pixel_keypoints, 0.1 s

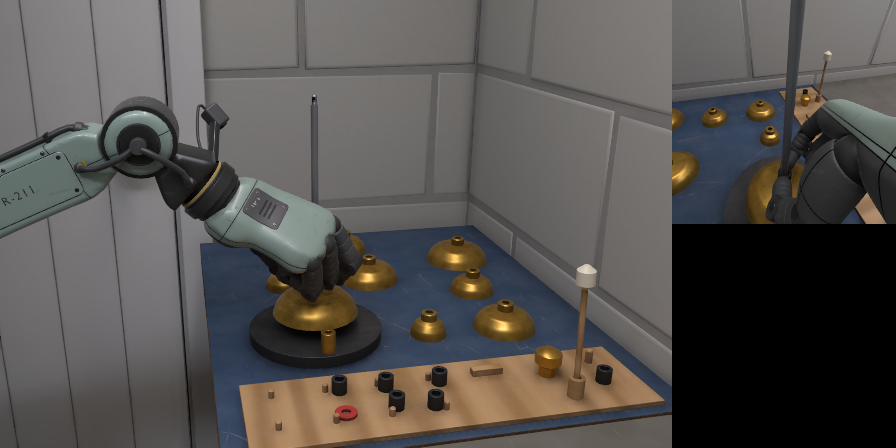R -22 66 831, 22 65 73, 91 13 -39, 4, tips 23 39 128, 25 70 131, 8 54 76, -13 52 67. Base. Camera 400, 0 -95 -32

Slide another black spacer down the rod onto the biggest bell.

R451479494467579495489585493t500500500i500501500m500500500r500500500
